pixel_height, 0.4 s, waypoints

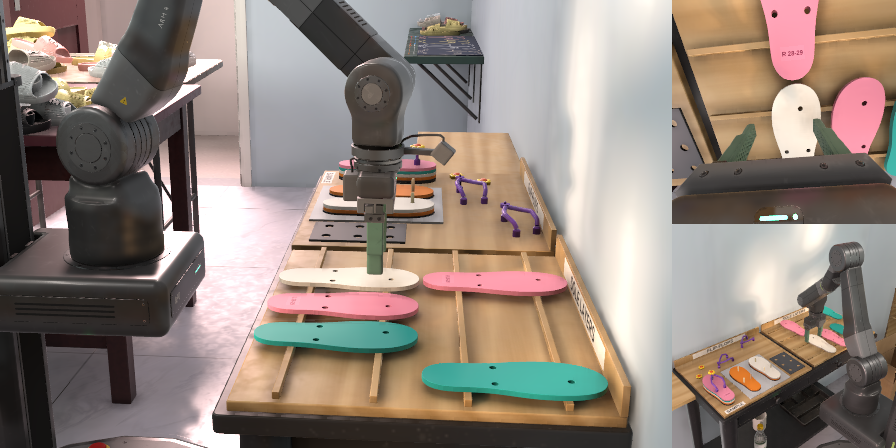R 53 406 1174, 0 100 0, -10 0 -100, 82. Base. Camera 459, 0 30 96, 100 1 0

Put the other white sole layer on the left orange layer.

R374260050499500500500 B500500500
